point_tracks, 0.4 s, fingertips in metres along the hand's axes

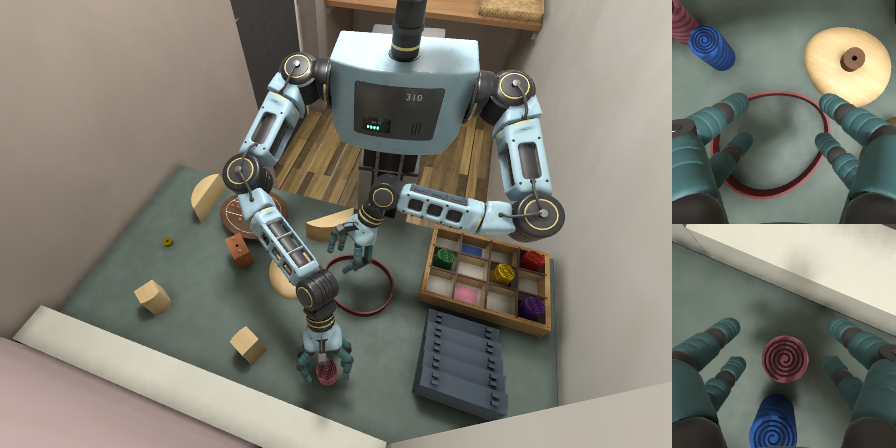R -22 337 762, 7 92 39, -100 9 -3, 67, tips 19 -42 131, 19 41 131, -19 42 131, -19 -42 131. L 21 87 862, -41 72 55, -54 -68 49, 53, tips 19 35 131, 19 -35 131, -19 -35 131, -19 35 131. Base. Camera 1769, -3 -57 -82
0: (320.7, 327.7, 0.715)
1: (344.2, 367.3, 0.763)
2: (306.6, 371.1, 0.761)
3 thumb: (0.019, -0.042, 0.131)
4 index: (0.019, 0.041, 0.131)
5 middle: (-0.019, 0.042, 0.131)
6 ring: (-0.019, -0.042, 0.131)
10: (364.2, 223.2, 0.795)
11: (335.4, 246.4, 0.880)
12: (350.8, 267.1, 0.843)
13 thumb: (0.019, 0.035, 0.131)
14 index: (0.019, -0.035, 0.131)
15 middle: (-0.019, -0.035, 0.131)
16 ring: (-0.019, 0.035, 0.131)
base: (0.000, 0.000, 0.000)

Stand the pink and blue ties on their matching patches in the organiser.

0: (321.7, 334.7, 0.750)
1: (344.0, 372.3, 0.797)
2: (307.8, 375.8, 0.795)
4 index: (0.019, 0.042, 0.131)
10: (364.2, 223.3, 0.795)
11: (335.3, 246.3, 0.880)
12: (350.8, 267.1, 0.843)
15 middle: (-0.019, -0.036, 0.132)
